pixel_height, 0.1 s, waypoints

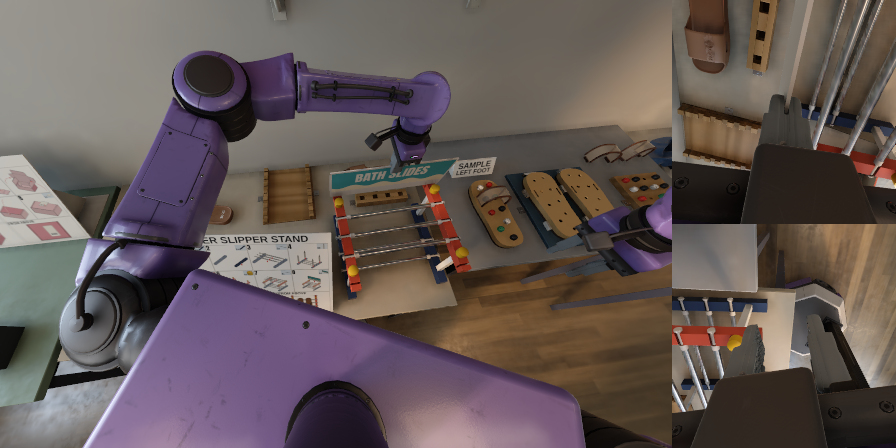R 460 429 139, 0 100 0, 36 0 -93, 40. L 158 460 403, 0 99 12, 16 12 -98, 2. Base. Head 17 63. Camera 751, 0 89 45, 100 0 0

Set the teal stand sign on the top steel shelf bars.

R566259322500500500500 L395167290500499500498 B500500500 E499500
